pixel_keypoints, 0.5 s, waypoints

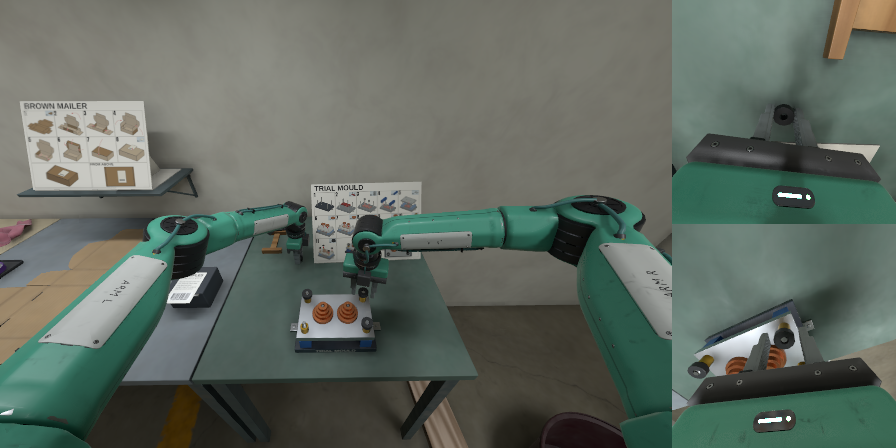R 78 191 637, 1 80 59, 97 13 -18, 42. L -145 132 878, -2 81 59, 8 -59 80, 28. Base. Camera 641, 0 -81 -59

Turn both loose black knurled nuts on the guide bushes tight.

R529554500519597496533601503 L459513500462546487462551513 B500500500
